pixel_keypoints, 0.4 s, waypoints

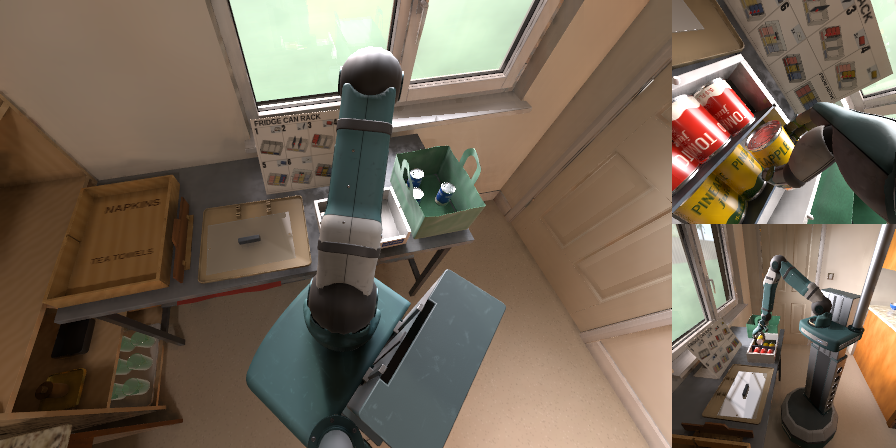R 83 -69 1006, 26 63 73, -23 -70 68, 47, tips 16 14 124, 22 75 125, 4 76 126. Base. Head -52 58. Camera 1742, 0 -53 -85

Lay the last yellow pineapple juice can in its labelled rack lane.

R515439511525481519520466507t502532492i499480495m500488497 B500500500
